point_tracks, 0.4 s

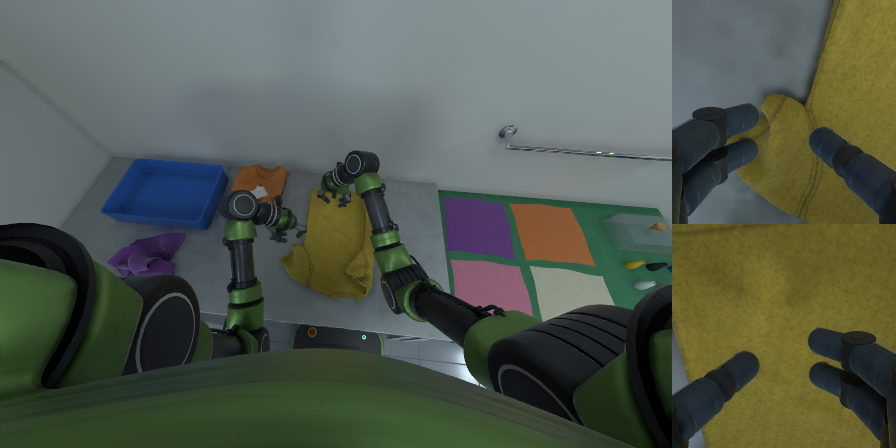R -6 -83 843, -3 39 92, 100 9 0, 29, tips 0 -24 145, 12 23 147, -12 22 147. L -148 39 760, 8 41 91, 99 -11 -4, 30, tips 0 24 146, 12 -23 147, -12 -23 147. Base. Head 5 62. Camera 784, 0 -47 -88
0: (334.3, 182.1, 0.732)
1: (326.6, 199.6, 0.843)
2: (340.1, 200.8, 0.843)
3: (0.000, -0.024, 0.145)
4: (0.012, 0.023, 0.147)
5: (-0.012, 0.022, 0.147)
10: (279.0, 219.5, 0.651)
11: (297.5, 234.0, 0.759)
12: (282.5, 235.6, 0.761)
13: (0.000, 0.024, 0.146)
14: (0.012, -0.023, 0.147)
15: (-0.012, -0.023, 0.147)
base: (0.000, 0.000, 0.000)
head: (0.089, 1.083)

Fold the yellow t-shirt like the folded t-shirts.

0: (319.2, 171.5, 0.770)
1: (314.5, 189.7, 0.882)
2: (327.6, 190.6, 0.880)
5: (-0.012, 0.023, 0.147)
10: (275.1, 230.4, 0.650)
11: (294.4, 244.2, 0.756)
12: (279.3, 246.1, 0.758)
14: (0.012, -0.024, 0.147)
15: (-0.012, -0.022, 0.146)
